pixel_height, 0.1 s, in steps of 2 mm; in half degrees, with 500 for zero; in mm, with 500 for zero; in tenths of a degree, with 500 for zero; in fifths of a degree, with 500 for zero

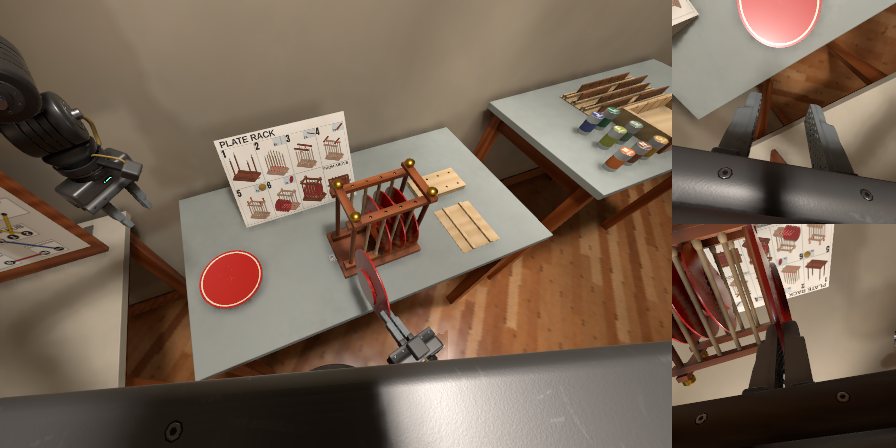R 118 643 176, -52 9 85, -85 -2 -52, 4. L -412 447 330, 0 100 0, -38 1 -92, 40. Base. Head -4 56. Camera 1580, 0 83 56, 100 0 0

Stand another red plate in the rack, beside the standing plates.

R404306467501500500497 L134211566 B500500500 E501500
